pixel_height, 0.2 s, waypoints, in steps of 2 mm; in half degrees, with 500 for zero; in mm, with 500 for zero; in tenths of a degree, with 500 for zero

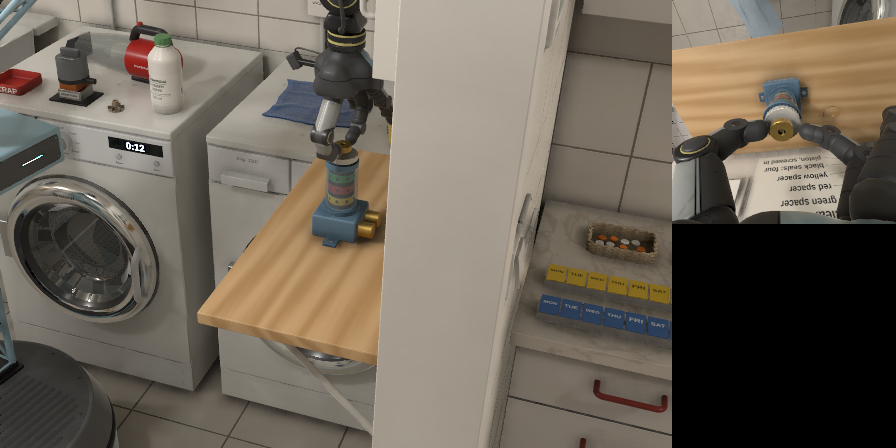R 27 672 1302, 0 100 0, 48 0 88, 37, tips 0 -32 158, 30 124 157, 0 29 160, -30 125 157. Base. Camera 1799, 1 53 85, 100 -2 0

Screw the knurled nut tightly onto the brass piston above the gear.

R342147564500491500499t500500500i500500500m500499500r500499501
